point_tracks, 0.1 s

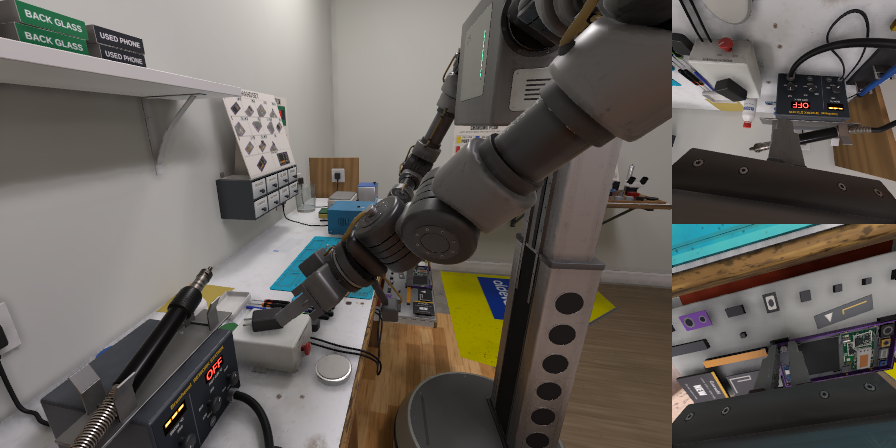R 244 187 1017, 3 95 30, 23 -30 93, 14. L -75 138 463, -71 60 37, -34 17 -92, 0. Base. Camera 528, -3 -95 -30
0: (410.2, 245.7, 0.981)
1: (408.7, 281.9, 1.001)
2: (408.7, 277.1, 1.033)
10: (342.1, 271.3, 0.418)
11: (281.5, 317.5, 0.453)
12: (288.0, 311.6, 0.472)
base: (0.000, 0.000, 0.000)

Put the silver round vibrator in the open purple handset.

0: (410.2, 245.7, 0.981)
1: (408.7, 282.6, 0.997)
2: (408.8, 276.5, 1.037)
10: (342.0, 271.4, 0.418)
11: (281.4, 317.6, 0.453)
12: (288.0, 311.6, 0.472)
